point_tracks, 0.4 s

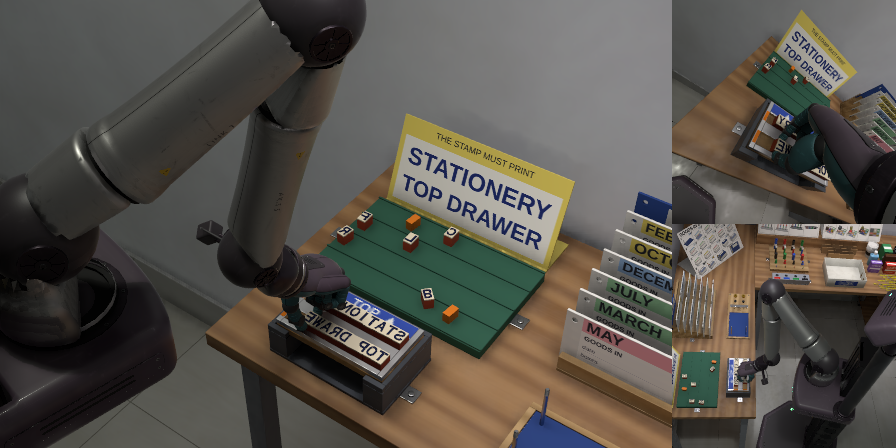R -35 126 1389, 3 75 66, 63 -53 57, 10, tips 16 29 125, 16 62 126, 7 45 63, -10 43 56, -22 42 51. Base. Camera 1087, -3 -74 -67
0: (305.5, 250.8, 1.310)
1: (302.5, 320.8, 1.381)
2: (316.6, 308.1, 1.398)
3: (0.016, 0.029, 0.125)
4: (0.016, 0.062, 0.126)
5: (0.007, 0.045, 0.063)
6: (-0.010, 0.043, 0.056)
7: (-0.022, 0.042, 0.051)
base: (0.000, 0.000, 0.000)

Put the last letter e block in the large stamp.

0: (305.6, 250.9, 1.310)
1: (300.2, 323.0, 1.378)
2: (319.0, 306.2, 1.401)
3: (0.015, 0.022, 0.125)
4: (0.015, 0.070, 0.126)
5: (0.007, 0.043, 0.070)
6: (-0.010, 0.042, 0.059)
7: (-0.021, 0.039, 0.054)
